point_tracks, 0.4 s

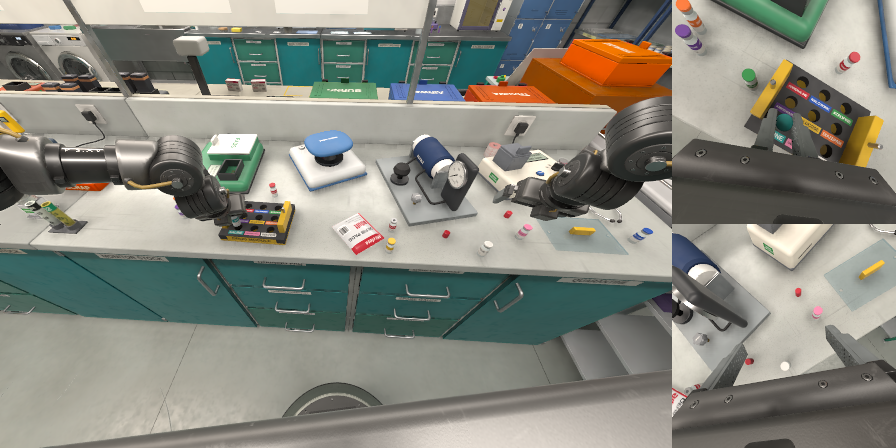R 456 -44 568, 25 11 96, 91 31 -27, 110. L -297 -30 675, -14 12 98, 97 -18 16, 21. Base. Camera 578, 0 -65 -76
0: (556.7, 193.4, 0.453)
1: (494.4, 197.2, 0.586)
2: (555.1, 213.0, 0.551)
10: (216.4, 204.5, 0.557)
11: (238.8, 211.4, 0.678)
12: (224.0, 213.8, 0.671)
base: (0.000, 0.000, 0.000)

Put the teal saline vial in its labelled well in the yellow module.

0: (556.8, 193.4, 0.452)
1: (494.4, 197.2, 0.585)
2: (555.1, 213.0, 0.551)
10: (216.4, 205.1, 0.558)
11: (237.6, 212.0, 0.679)
12: (225.1, 214.1, 0.674)
